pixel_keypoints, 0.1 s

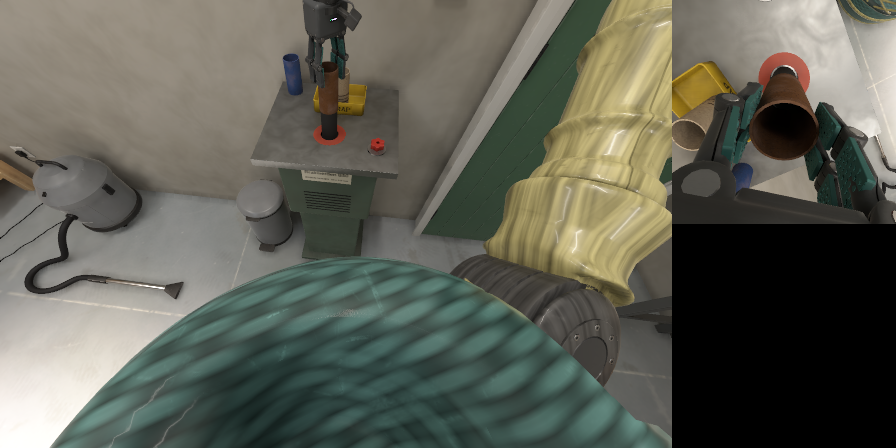R -21 -384 612, 0 49 87, -80 52 -29, 52. Base. Head -23 60. Camera 1411, 0 -50 -87

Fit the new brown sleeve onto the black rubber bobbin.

R490210549501284538481296544 B500500500 E500500
